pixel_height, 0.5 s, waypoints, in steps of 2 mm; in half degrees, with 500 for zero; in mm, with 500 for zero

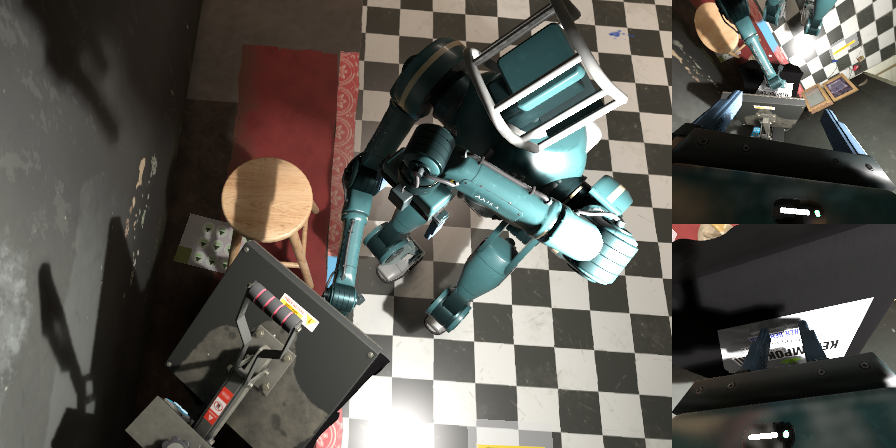R 37 1620 323, -22 94 -27, 76 -2 -65, 40. L 172 1000 429, 0 100 0, 67 0 -74, 110. Camera 2289, 5 93 37, 100 -5 0

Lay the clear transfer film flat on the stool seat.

R318338330499500501500 L405206645
